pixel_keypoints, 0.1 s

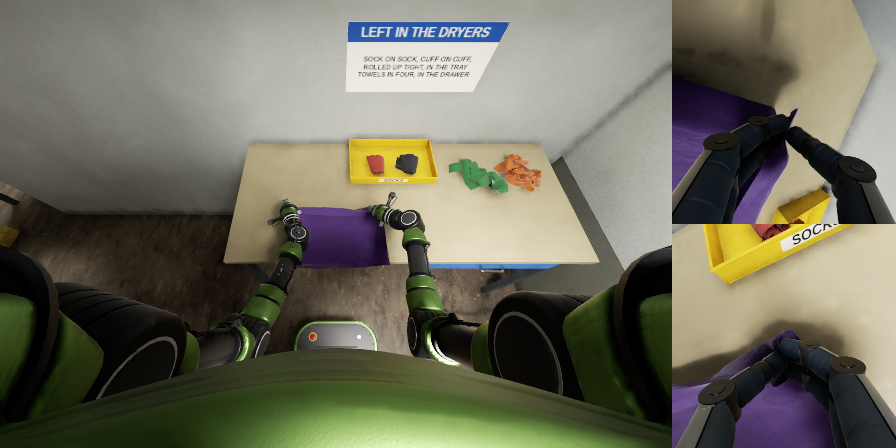R 172 -58 1008, -3 -17 98, 95 29 8, 0, tips 0 -5 146, 12 5 147, -12 5 147. L -196 -58 1008, -22 -20 96, -26 -93 -25, 0, tips 0 10 147, 12 -4 147, -12 -7 148. Base. Head 0 63. Camera 1813, 0 -45 -89

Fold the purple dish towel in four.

R546473522537469519541471519t500525486i500480490m500480489 L454474521452466519454472519t500472484i500520489m500523488 B500500500 E500500
